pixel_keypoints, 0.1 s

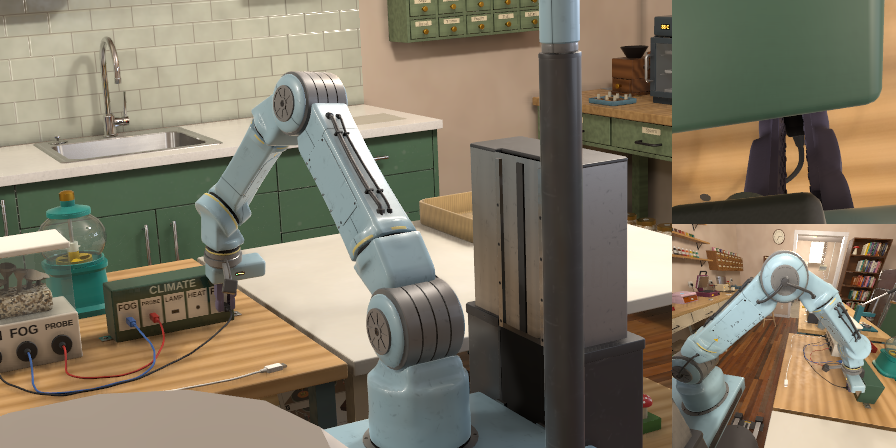R -211 148 2082, -5 91 42, 90 -14 41, 11. Camera 653, -6 -97 -23

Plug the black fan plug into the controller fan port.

R386530502381618503391615501
